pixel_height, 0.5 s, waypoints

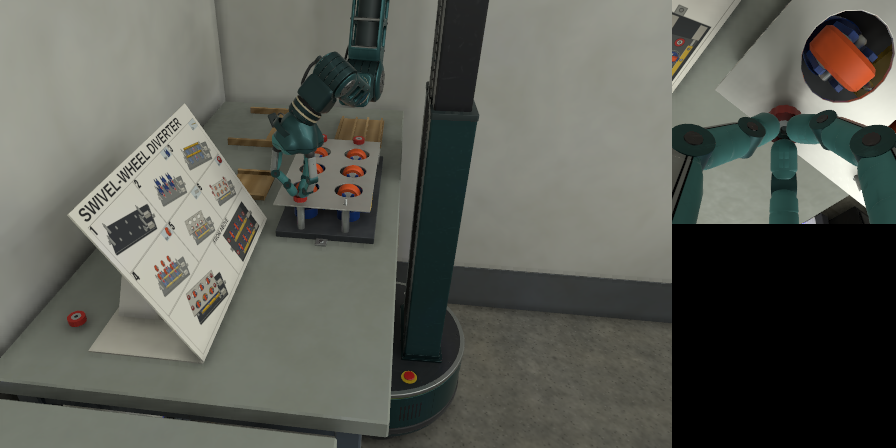R -71 521 930, 0 100 -1, 99 0 11, 7, tips 0 -13 152, 10 6 151, -10 6 151. Base. Camera 632, 0 55 84, 100 -1 0

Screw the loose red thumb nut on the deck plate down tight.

R299186115501519499503t500500500i503502503m499501503 B500500500
